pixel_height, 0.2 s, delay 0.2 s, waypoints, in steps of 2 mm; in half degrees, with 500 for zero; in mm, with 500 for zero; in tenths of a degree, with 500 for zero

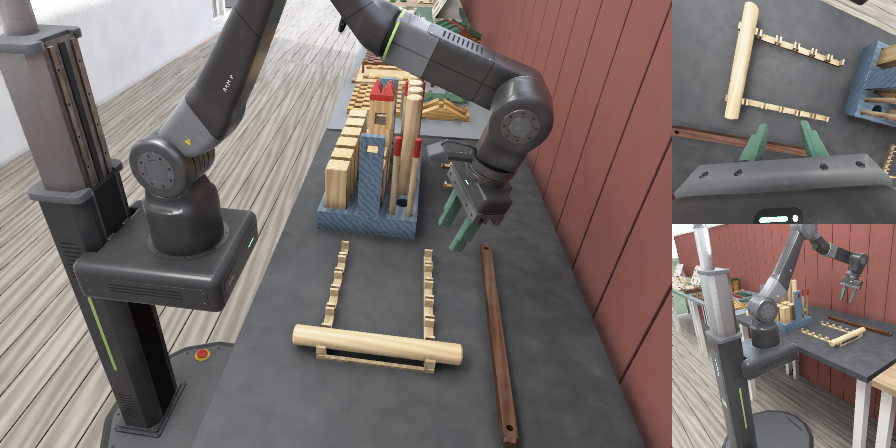R 195 438 634, -22 96 18, -16 -21 96, 46. Base. Camera 1454, 1 56 83, 100 -1 0

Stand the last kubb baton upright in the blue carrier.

R455257498493509514500 B500500500
